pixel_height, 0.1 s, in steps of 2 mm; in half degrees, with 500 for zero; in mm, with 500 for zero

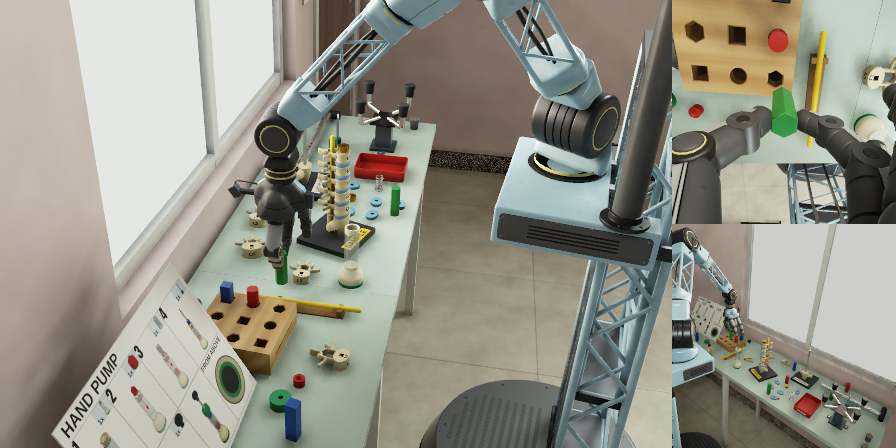R -99 825 1275, -2 100 5, 21 -4 98, 17, tips 0 -21 175, 30 95 176, 0 19 178, -30 95 176. Camera 1815, 1 51 86, 100 -2 0

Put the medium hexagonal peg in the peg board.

R277259489500503501485t500515494i500500500m500476489r500500500
